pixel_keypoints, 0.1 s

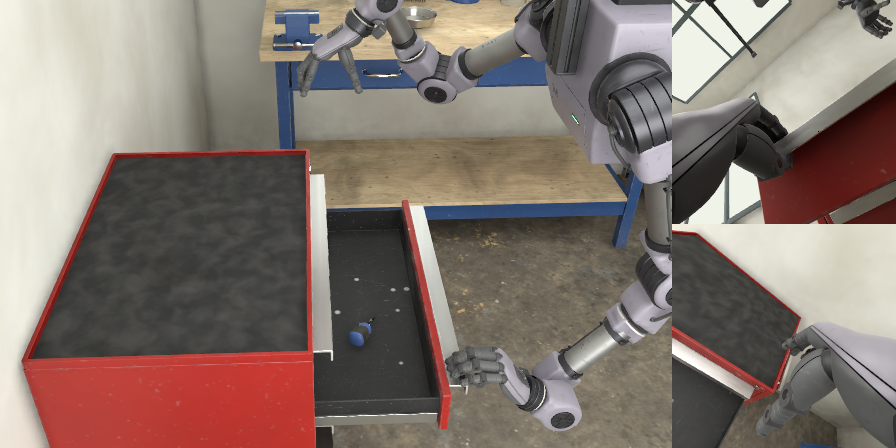R -11 -288 1560, 0 83 56, -100 3 -3, 96, tips 15 -12 123, 26 105 124, 5 106 125, -16 106 122, -40 102 103. L 213 267 1332, -100 10 2, 9 82 56, 10, tips 15 -38 122, 22 -63 125, 5 -63 124, -12 -63 121, -31 -62 109. Base. Camera 1039, 0 -82 -57

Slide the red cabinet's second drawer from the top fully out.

R495216500 L714706500647722500647710504t505469484i498519493m500509496r500503499l500503499 B500500500
